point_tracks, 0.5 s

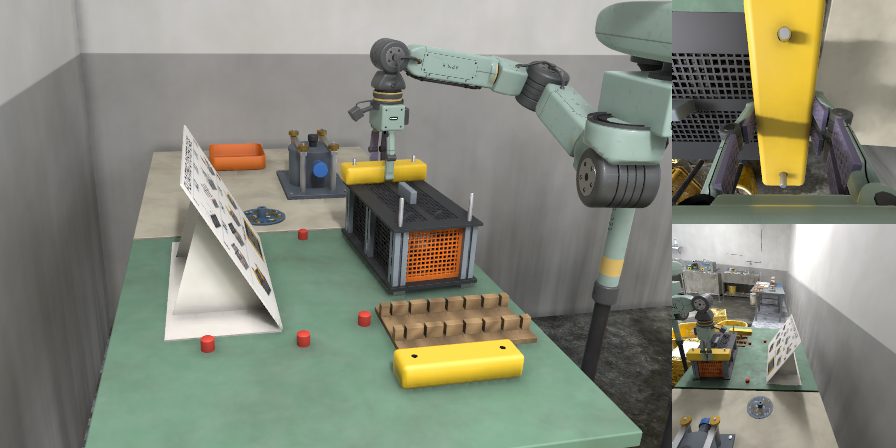R 107 -125 1428, -2 93 35, -28 -35 89, 53. Base. Camera 549, 2 -94 -35
0: (385.6, 113.9, 1.386)
1: (388.8, 171.7, 1.395)
2: (377.4, 162.9, 1.461)
base: (0.000, 0.000, 0.000)

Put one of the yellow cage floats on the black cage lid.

0: (385.9, 114.3, 1.386)
1: (390.8, 173.5, 1.386)
2: (376.1, 162.2, 1.471)
